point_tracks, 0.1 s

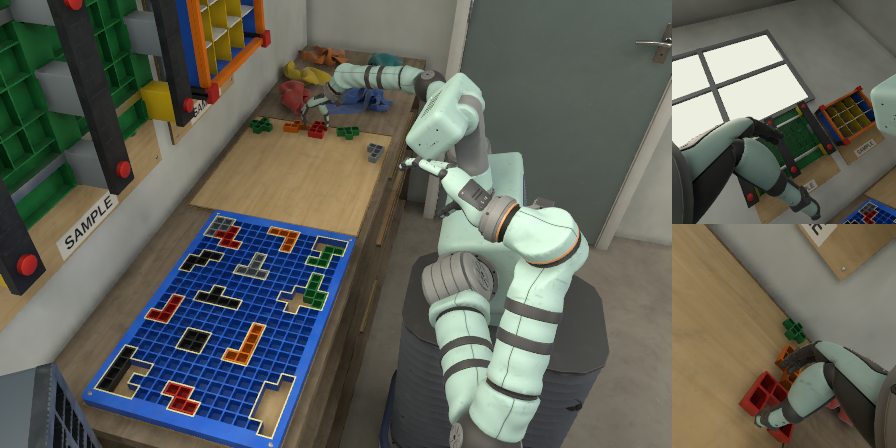R -68 -338 1778, -2 76 65, -96 -19 19, 62, tips 13 2 105, 18 77 105, 3 77 105. L 136 -53 803, -51 2 86, 58 75 33, 81, tips 13 10 103, 18 -89 104, 3 -90 105. Base. Camera 954, 2 -76 -65
0: (314.4, 89.1, 1.700)
1: (326.4, 124.0, 1.770)
2: (303.0, 120.3, 1.786)
3: (0.013, 0.002, 0.105)
4: (0.018, 0.077, 0.105)
5: (0.003, 0.077, 0.105)
10: (485.1, 181.2, 0.700)
11: (442.1, 213.2, 0.820)
12: (407.5, 162.0, 0.787)
13: (0.013, 0.010, 0.103)
14: (0.018, -0.089, 0.104)
15: (0.003, -0.090, 0.105)
base: (0.000, 0.000, 0.000)

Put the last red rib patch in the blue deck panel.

0: (314.1, 89.2, 1.698)
1: (326.2, 124.2, 1.768)
2: (302.8, 120.5, 1.784)
4: (0.018, 0.076, 0.105)
5: (0.003, 0.076, 0.105)
10: (485.2, 181.3, 0.700)
11: (442.2, 213.2, 0.820)
12: (407.6, 162.0, 0.787)
